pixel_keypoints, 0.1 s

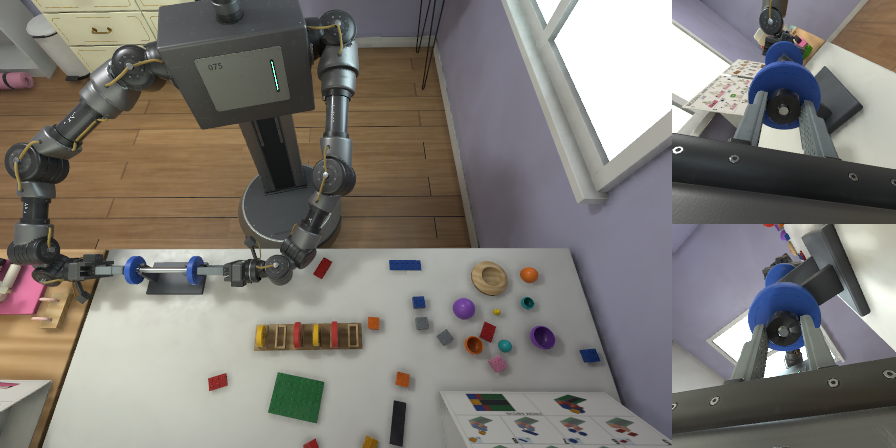R -599 131 919, 100 0 -2, 2 7 100, 35. L -368 130 913, -100 0 3, 3 1 100, 35. Base. Camera 1692, -2 -45 -90

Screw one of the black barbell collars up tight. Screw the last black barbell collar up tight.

R248567500283568505294567496 L413568500374566496367570505 B500500500
